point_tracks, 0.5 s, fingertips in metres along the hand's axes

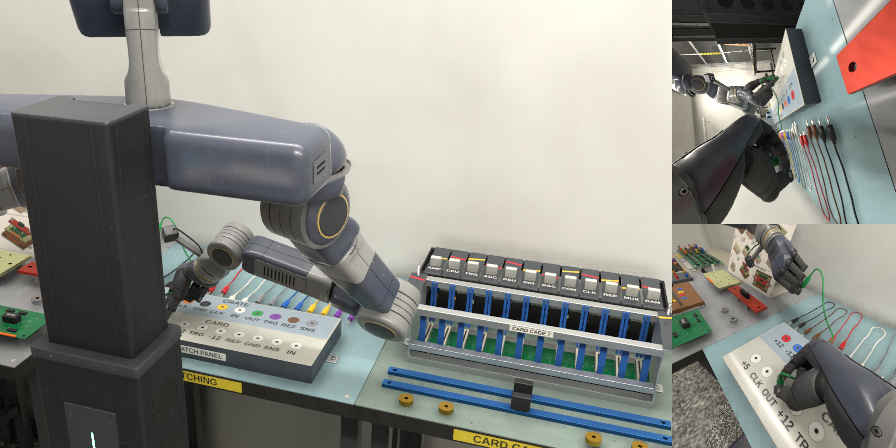R -331 168 1440, -52 84 17, -21 -32 92, 0, tips 15 37 124, 16 56 125, 7 45 63, -11 43 56, -22 42 51. L -403 40 1646, 73 47 49, -34 -37 86, 0, tips 17 -38 106, 19 -52 108, 7 -45 63, -10 -43 56, -22 -42 51. Base. Camera 787, 1 -92 -39
0: (196.5, 258.0, 1.419)
1: (166.7, 310.8, 1.431)
2: (166.7, 306.4, 1.449)
3 thumb: (0.015, 0.037, 0.124)
4 index: (0.016, 0.056, 0.125)
5 middle: (0.007, 0.045, 0.063)
6 ring: (-0.011, 0.043, 0.056)
7 little: (-0.022, 0.042, 0.051)
10: (108.3, 215.6, 1.587)
11: (155.0, 239.3, 1.654)
12: (156.1, 242.8, 1.637)
13 thumb: (0.017, -0.038, 0.106)
14 index: (0.019, -0.052, 0.108)
15 middle: (0.007, -0.045, 0.063)
16 ring: (-0.010, -0.043, 0.056)
17 little: (-0.022, -0.042, 0.051)
base: (0.000, 0.000, 0.000)

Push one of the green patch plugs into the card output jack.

0: (196.7, 264.3, 1.425)
1: (167.2, 317.0, 1.436)
2: (167.2, 312.5, 1.454)
3 thumb: (0.020, 0.073, 0.105)
4 index: (0.024, 0.021, 0.104)
6 ring: (-0.010, 0.043, 0.056)
10: (108.3, 215.6, 1.587)
11: (155.0, 239.3, 1.655)
12: (156.1, 242.8, 1.637)
13 thumb: (0.018, -0.043, 0.104)
14 index: (0.020, -0.047, 0.104)
17 little: (-0.022, -0.042, 0.052)
